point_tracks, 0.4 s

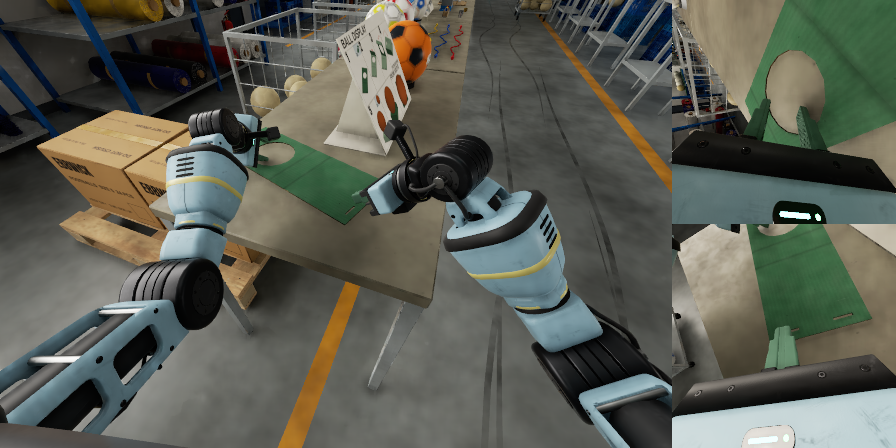R 47 -55 514, -53 9 84, 69 -53 49, 0. L -195 -203 695, 17 -11 98, -15 98 13, 38. Base. Camera 1204, 0 -68 -74
0: (404.2, 182.5, 0.413)
1: (355.4, 198.2, 0.509)
2: (361.8, 193.5, 0.519)
10: (239.6, 138.7, 0.577)
11: (262.1, 159.0, 0.699)
12: (264.4, 137.3, 0.691)
base: (0.000, 0.000, 0.000)

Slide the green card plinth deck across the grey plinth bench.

0: (404.2, 182.4, 0.413)
1: (355.4, 198.2, 0.509)
2: (361.8, 193.4, 0.519)
10: (237.1, 142.1, 0.576)
11: (260.1, 162.0, 0.697)
12: (262.4, 140.2, 0.690)
